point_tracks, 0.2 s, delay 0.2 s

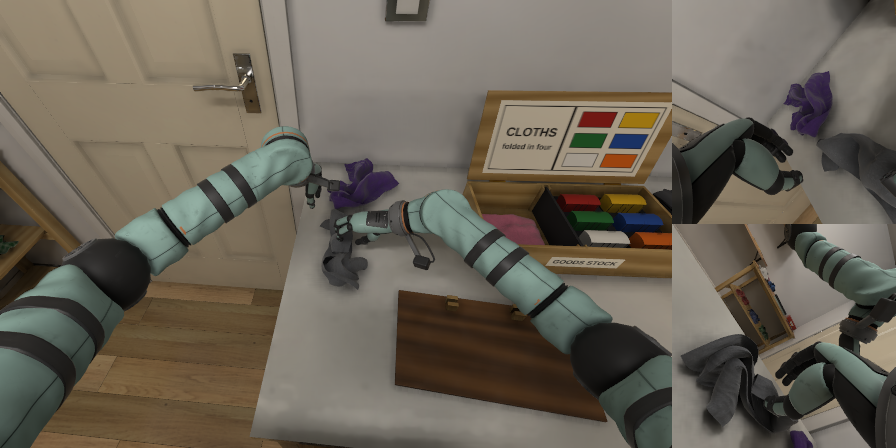R 30 30 655, -33 39 86, -93 -31 -21, 26, tips 13 20 104, 18 58 106, 3 58 106. L -49 -56 691, 1 68 73, -16 72 -67, 22, tips 12 -22 104, 18 -56 106, 3 -57 106. Base. Head 5 38. Camera 563, -1 -68 -73
0: (374.4, 213.8, 0.552)
1: (359.4, 240.8, 0.660)
2: (339.4, 234.3, 0.650)
3: (0.013, 0.020, 0.104)
4: (0.018, 0.058, 0.106)
5: (0.003, 0.058, 0.106)
10: (308.7, 151.2, 0.603)
11: (310.8, 204.0, 0.676)
12: (314.7, 191.2, 0.705)
13: (0.012, -0.022, 0.104)
14: (0.018, -0.056, 0.106)
15: (0.003, -0.057, 0.106)
base: (0.000, 0.000, 0.000)
head: (0.088, 0.664)

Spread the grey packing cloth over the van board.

0: (369.1, 218.8, 0.570)
1: (355.5, 244.2, 0.678)
2: (335.9, 237.8, 0.668)
3: (0.013, 0.020, 0.105)
5: (0.003, 0.058, 0.105)
10: (308.8, 151.2, 0.603)
11: (310.9, 204.0, 0.676)
12: (314.8, 191.2, 0.705)
13: (0.012, -0.022, 0.105)
14: (0.018, -0.057, 0.106)
